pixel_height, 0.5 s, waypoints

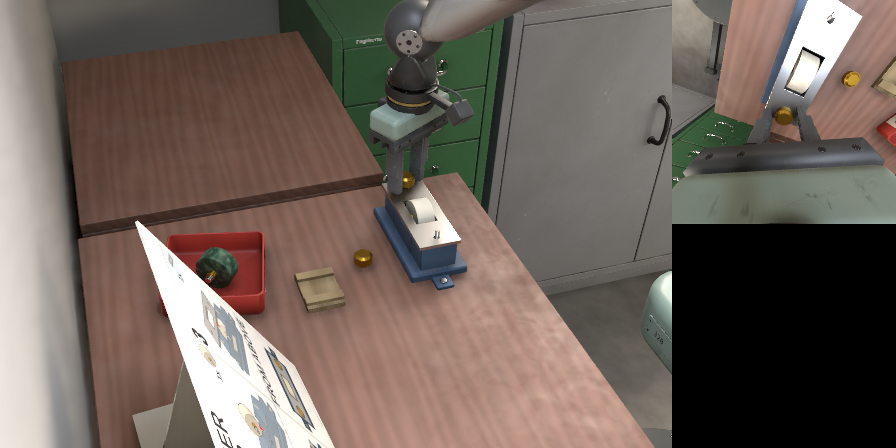R 97 704 1010, 0 100 0, -70 0 -71, 35. Camera 774, 0 61 79, 100 0 0

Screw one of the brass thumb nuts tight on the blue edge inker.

R406176070500381500500
